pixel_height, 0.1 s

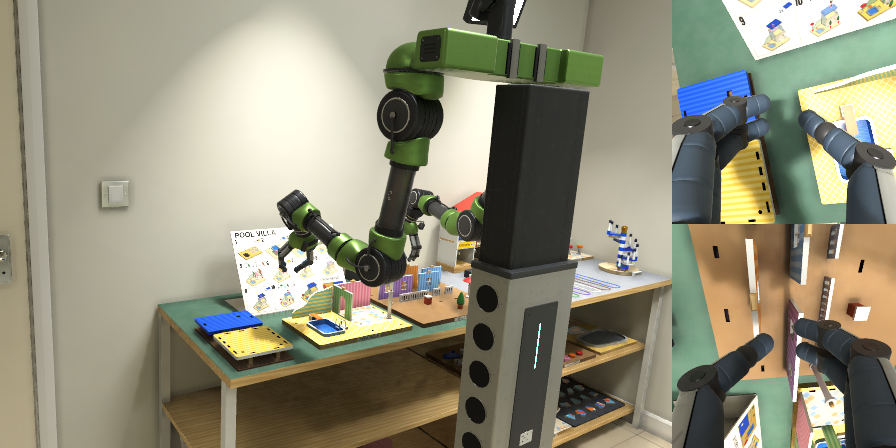R 305 520 2115, 8 99 -10, 64 -12 -76, 18, tips 0 -18 145, 12 17 147, -12 17 147. L -117 473 1713, -33 87 37, 93 24 28, 24, tips 0 21 145, 12 -20 146, -12 -19 146. Base. Camera 680, 1 19 98, 100 -5 0

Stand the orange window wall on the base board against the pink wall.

R408258141501513500501t500500500i500500500m500500500 L290266206500500500501t500500500i500500500m500500500 B500500500
